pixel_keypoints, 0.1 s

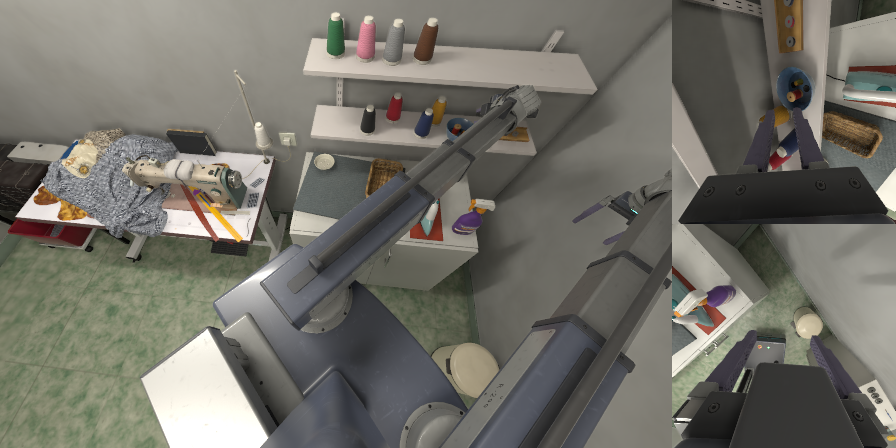R 748 17 760, 0 47 88, 64 68 -36, 80. L 490 -367 894, 7 -24 97, -7 97 25, 27. Camera 1089, 0 -47 -88

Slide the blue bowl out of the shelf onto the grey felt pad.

R787482532 L656339527
